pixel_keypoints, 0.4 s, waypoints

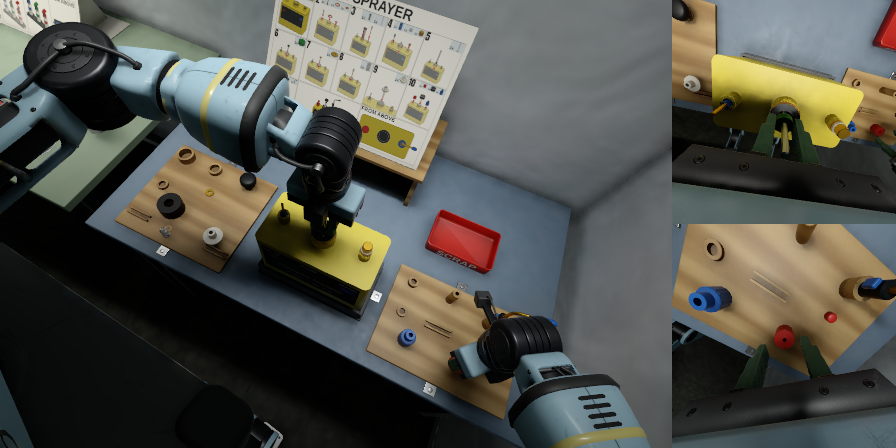R 254 265 678, -6 47 88, 94 -27 21, 45. L -22 1 617, -6 47 88, 90 40 -15, 23. Base. Camera 769, 6 -47 -88

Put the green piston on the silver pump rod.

R657688500 L489447513497509511478496510 B500500500
